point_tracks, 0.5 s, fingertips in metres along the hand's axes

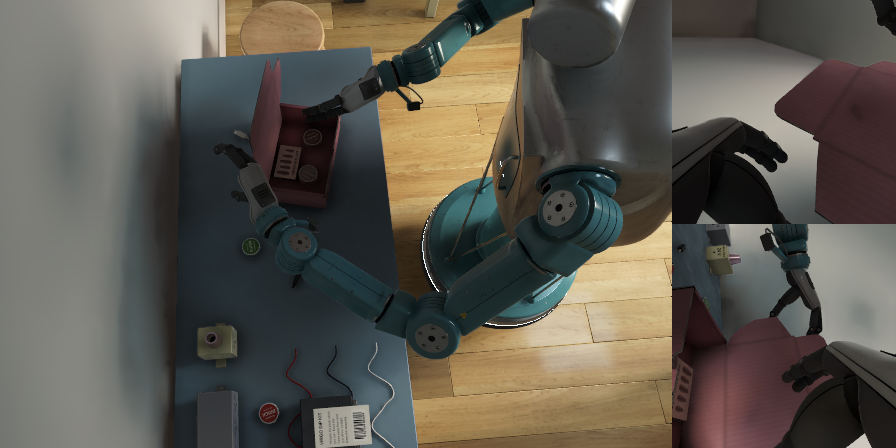R -24 -253 1229, -74 6 67, -57 49 -66, 96, tips 15 -9 124, 22 102 125, 4 102 125. L -208 -101 1121, -67 -28 68, 15 86 50, 83, tips 15 3 125, 21 -96 126, 4 -96 125. Base. Camera 1221, -1 -35 -94
0: (367.1, 94.1, 1.148)
1: (339.0, 96.4, 1.267)
2: (307.9, 115.5, 1.190)
3 thumb: (0.015, -0.009, 0.124)
4 index: (0.022, 0.102, 0.125)
5 middle: (0.004, 0.102, 0.125)
10: (265.2, 185.9, 1.039)
11: (235.4, 194.6, 1.147)
12: (222.8, 147.2, 1.095)
13 thumb: (0.015, 0.003, 0.125)
14 index: (0.021, -0.096, 0.126)
15 middle: (0.004, -0.096, 0.125)
base: (0.000, 0.000, 0.000)

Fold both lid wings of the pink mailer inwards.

0: (351.8, 43.4, 1.184)
1: (313.3, 61.7, 1.287)
2: (291.4, 64.7, 1.185)
10: (265.1, 185.9, 1.039)
11: (235.3, 194.6, 1.147)
12: (222.7, 147.2, 1.095)
13 thumb: (0.015, 0.002, 0.125)
